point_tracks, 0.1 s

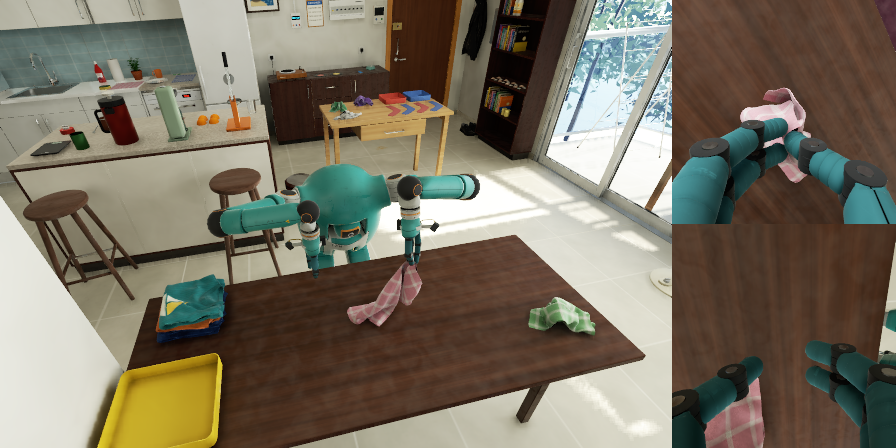R -74 155 1174, 4 82 58, -20 -56 81, 33, tips 0 -25 145, 12 25 147, -12 25 147. L 240 112 1082, 12 92 37, -43 38 -82, 0, tips 0 9 145, 12 -5 146, -12 -4 147. Base. Camera 959, -5 -82 -58
0: (310.3, 240.7, 1.104)
1: (314.5, 273.6, 1.152)
2: (312.2, 263.2, 1.195)
3: (0.000, -0.025, 0.145)
4: (0.012, 0.025, 0.147)
5: (-0.012, 0.025, 0.147)
10: (409.8, 223.4, 1.037)
11: (410.3, 259.9, 1.074)
12: (411.9, 256.9, 1.090)
13: (0.000, 0.009, 0.145)
14: (0.012, -0.005, 0.146)
15: (-0.012, -0.004, 0.147)
base: (0.000, 0.000, 0.000)

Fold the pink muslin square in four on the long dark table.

0: (300.3, 241.5, 1.092)
1: (304.9, 274.8, 1.139)
2: (302.9, 264.2, 1.183)
3: (0.000, -0.026, 0.145)
10: (406.2, 217.2, 1.008)
11: (407.1, 255.9, 1.037)
12: (409.6, 253.4, 1.053)
13: (0.000, -0.002, 0.140)
14: (0.012, 0.003, 0.143)
15: (-0.012, 0.005, 0.143)
